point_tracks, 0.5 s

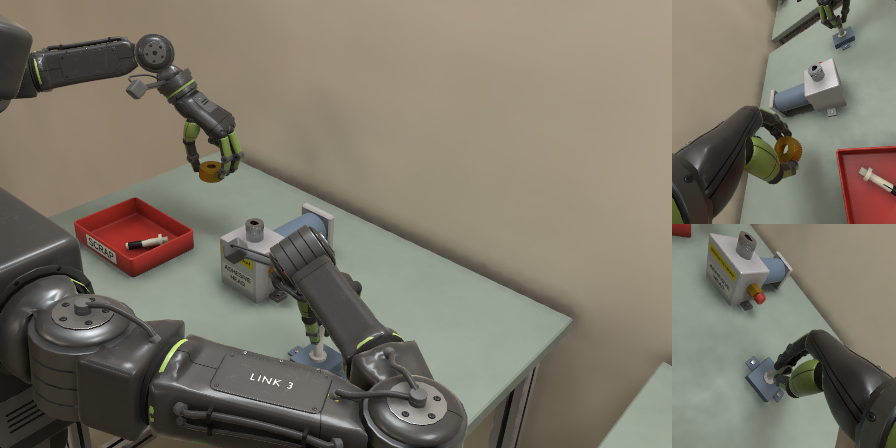R -26 156 1073, -4 85 52, 35 -47 81, 5, tips 15 36 124, 23 55 125, 6 58 125, -10 41 58, -22 41 53. L -227 -102 1338, -5 85 53, -96 -19 22, 36, tips 15 -20 124, 25 -70 126, 6 -72 125, -10 -43 56, -22 -42 51. Base. Camera 755, 5 -86 -51
0: (319.7, 261.9, 1.011)
1: (313.8, 335.0, 1.063)
2: (320.1, 324.9, 1.083)
3: (0.015, 0.036, 0.124)
4: (0.023, 0.055, 0.125)
5: (0.006, 0.058, 0.125)
6: (-0.010, 0.041, 0.058)
7: (-0.022, 0.041, 0.053)
10: (207.6, 105.5, 1.275)
11: (196.2, 164.3, 1.344)
12: (224.7, 169.7, 1.332)
13: (0.015, -0.020, 0.124)
14: (0.025, -0.070, 0.126)
15: (0.006, -0.072, 0.125)
16: (-0.010, -0.043, 0.056)
17: (-0.022, -0.042, 0.051)
base: (0.000, 0.000, 0.000)

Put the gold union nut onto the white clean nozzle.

0: (314.1, 218.7, 0.997)
1: (309.1, 293.9, 1.051)
2: (314.3, 286.4, 1.068)
3: (0.015, 0.046, 0.121)
4: (0.022, 0.050, 0.124)
5: (0.006, 0.053, 0.123)
6: (-0.010, 0.042, 0.056)
7: (-0.022, 0.042, 0.051)
10: (207.5, 105.2, 1.274)
11: (199.8, 164.8, 1.342)
12: (220.9, 168.8, 1.333)
13: (0.017, -0.041, 0.119)
14: (0.022, -0.060, 0.123)
15: (0.006, -0.062, 0.122)
16: (-0.010, -0.042, 0.056)
17: (-0.021, -0.041, 0.051)
